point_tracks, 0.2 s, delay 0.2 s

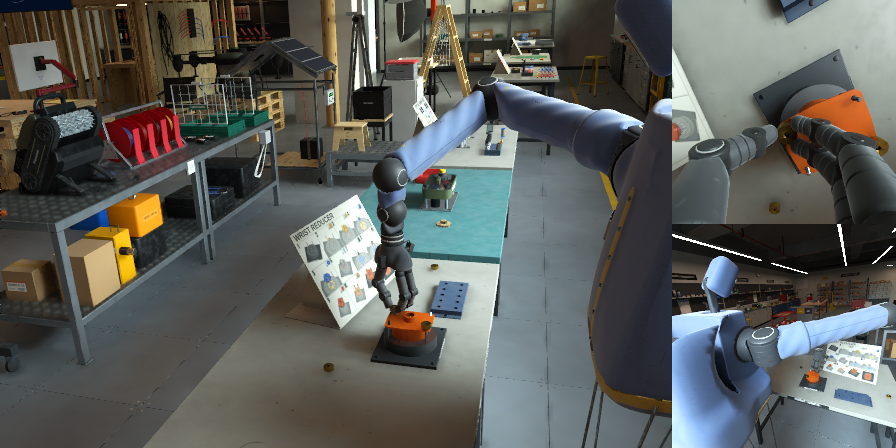R 156 215 1669, 5 94 34, 68 22 -70, 15, tips 0 -19 176, 15 18 177, -15 19 177. Base. Camera 871, -5 -94 -33
0: (391.8, 261.9, 1.628)
1: (387.8, 300.7, 1.681)
2: (397.5, 304.7, 1.656)
3: (0.000, -0.019, 0.176)
4: (0.015, 0.018, 0.177)
5: (-0.015, 0.019, 0.177)
base: (0.000, 0.000, 0.000)

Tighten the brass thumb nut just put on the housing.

0: (392.1, 261.8, 1.627)
1: (392.5, 300.9, 1.677)
2: (393.0, 304.3, 1.658)
3: (0.000, -0.012, 0.173)
4: (0.015, 0.014, 0.175)
5: (-0.015, 0.013, 0.175)
